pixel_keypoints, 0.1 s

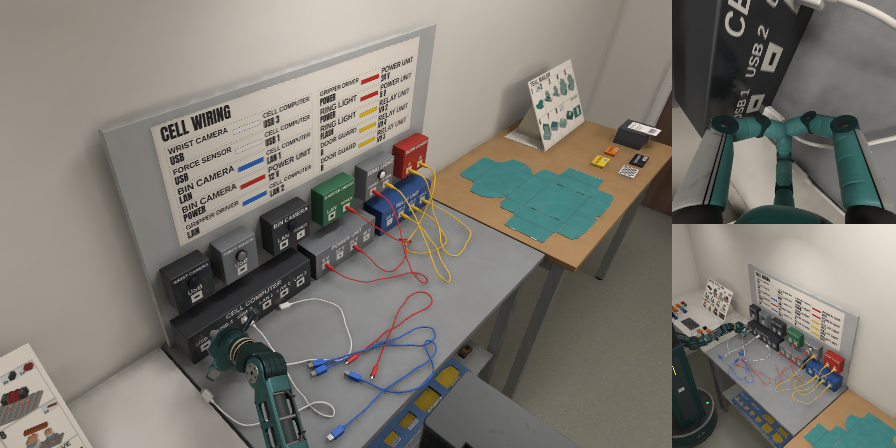R -278 318 1121, -46 39 80, 50 85 -13, 0, tips 0 -5 135, 8 5 138, -9 5 137. Base. Camera 976, 1 -79 -61

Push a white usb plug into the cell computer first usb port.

R396681504378688503383703502t500510492i482489483m518490484 B500500500
